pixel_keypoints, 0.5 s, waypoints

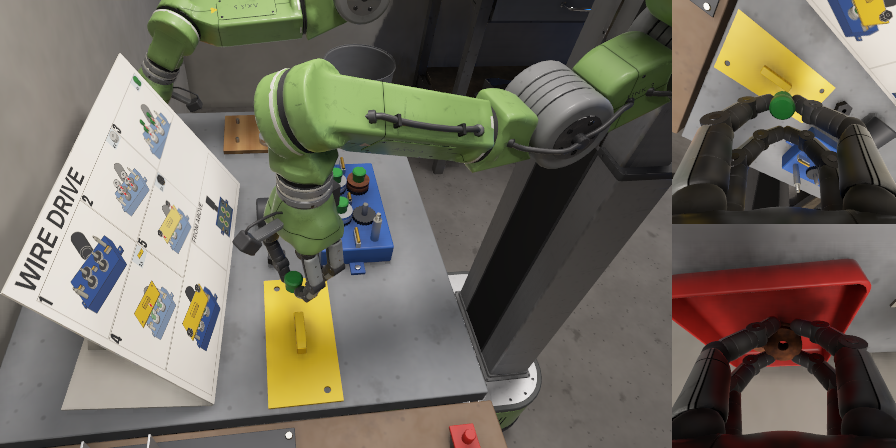R -397 -178 945, -54 59 60, 7 74 -67, 8, tips 22 -10 144, 18 14 144, -18 15 145, -18 -17 145. L -42 65 627, -6 68 73, -66 -58 48, 12, tips 18 12 145, 18 -16 146, -18 -5 143, -18 5 143. Base. Camera 635, 6 -67 -74

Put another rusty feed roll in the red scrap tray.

R319299507301363503299372509t498524486i500462475m500461475r500540475 L467478500462566495472580505t500471482i500544470m500535474r500465474 B500500500
